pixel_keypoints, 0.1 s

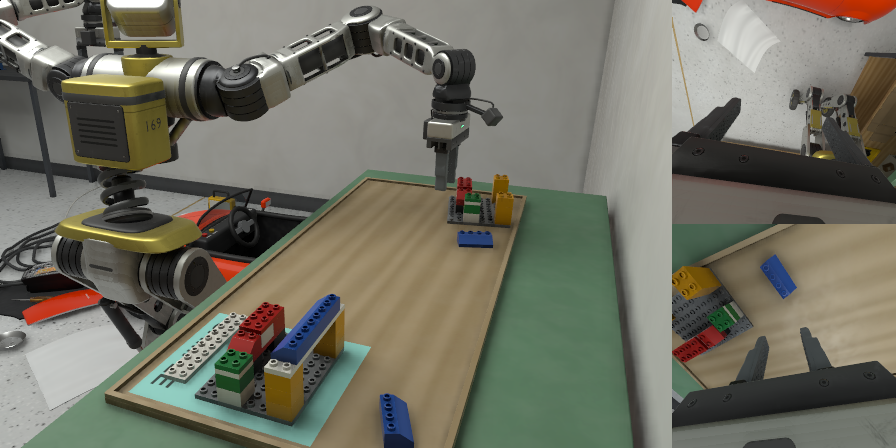R 208 -83 1093, 0 93 38, -47 33 -82, 44. L -633 -409 1564, 0 93 37, 92 14 -35, 110. Base. Camera 1272, 0 -93 -37

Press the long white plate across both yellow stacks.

R595343462599434462582446465 L262206500 B500500500
